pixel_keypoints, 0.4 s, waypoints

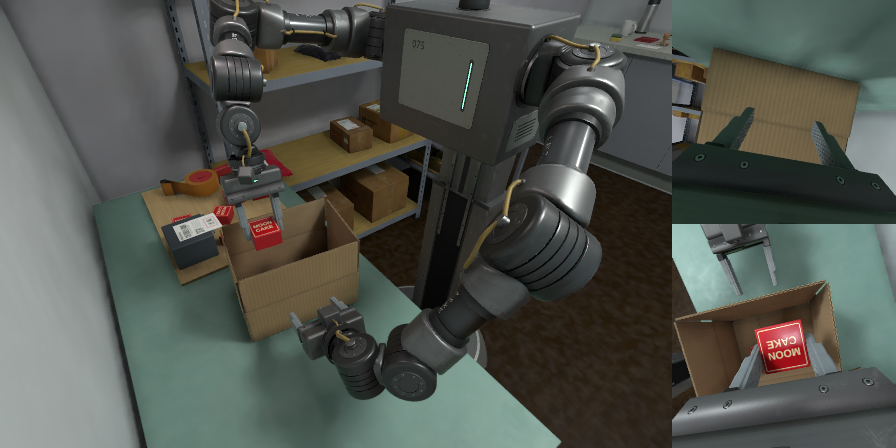R -148 10 733, 15 92 37, -90 28 -33, 55. L -44 179 737, -39 -18 90, -90 27 -34, 80. Base. Camera 695, -2 -78 -62

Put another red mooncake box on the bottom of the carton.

R424503592451568583421583588 L501669500455641500500615500 B500500500
